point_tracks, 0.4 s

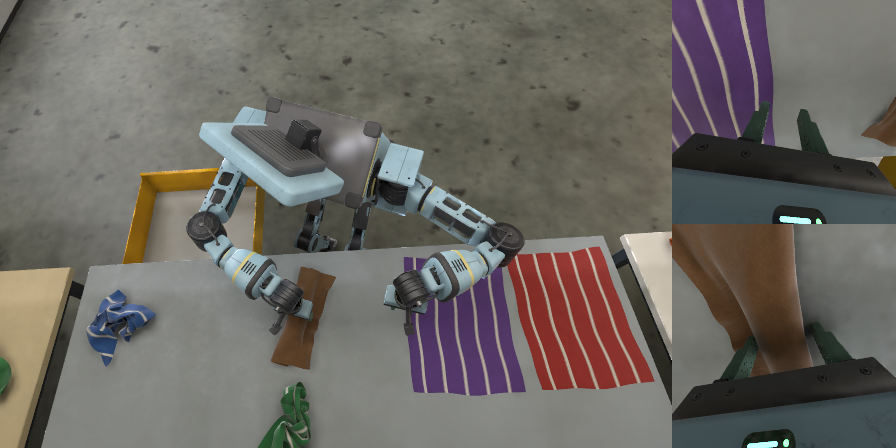R -124 288 1189, 5 45 89, -96 -23 17, 75. L 194 247 1088, 6 44 90, -96 -21 16, 40. Base. Camera 2000, -5 -45 -89
0: (290.8, 303.3, 1.082)
1: (310.5, 316.8, 1.181)
2: (282.6, 308.8, 1.197)
10: (405.9, 296.5, 0.981)
11: (391.0, 304.6, 1.093)
12: (411.3, 309.6, 1.084)
base: (0.000, 0.000, 0.000)

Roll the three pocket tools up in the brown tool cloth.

0: (289.7, 303.0, 1.083)
1: (308.7, 316.3, 1.182)
2: (282.6, 308.8, 1.197)
10: (405.8, 296.5, 0.981)
11: (391.0, 304.6, 1.093)
12: (411.2, 309.6, 1.084)
